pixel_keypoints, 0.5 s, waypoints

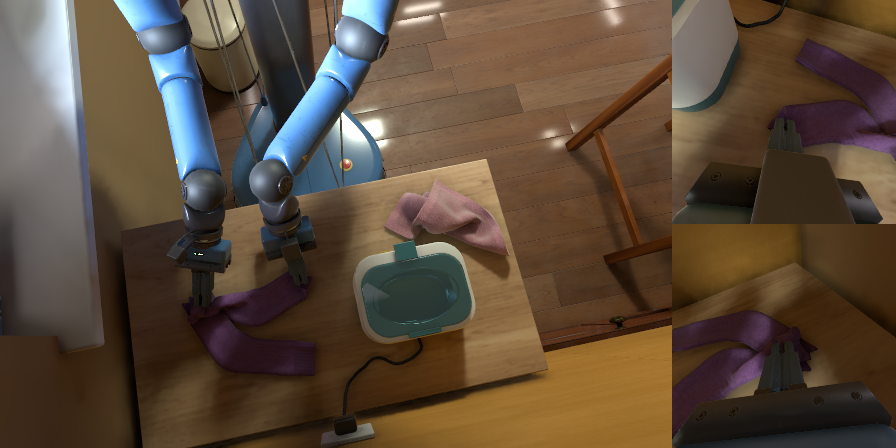R -262 146 930, -11 93 36, -99 -13 4, 5. L -72 104 945, 18 80 57, -97 26 -6, 3. Base. Camera 1151, 0 -23 -97

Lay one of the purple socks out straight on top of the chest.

R367497519370580518361579518 L447496503458569503466566502
